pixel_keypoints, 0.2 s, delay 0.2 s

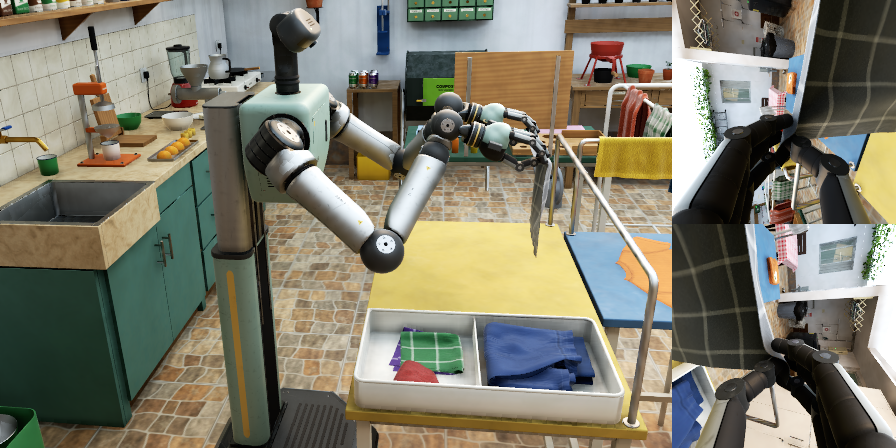R 485 -161 1526, 95 32 -6, 27 -87 -41, 0, tips 0 -9 146, 23 -4 144, 0 6 149, -23 -4 145. L 527 -247 1739, 95 31 -6, -26 87 41, 0, tips 0 6 146, 23 1 145, 0 -8 149, -23 2 145. Base. Camera 869, -4 -93 -37

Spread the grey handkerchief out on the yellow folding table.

R654396509699428511703417511t500509496i500500501m500489495r500500500 L650362508689391509693380509t500489495i500500500m500513494r500499500 B500500500
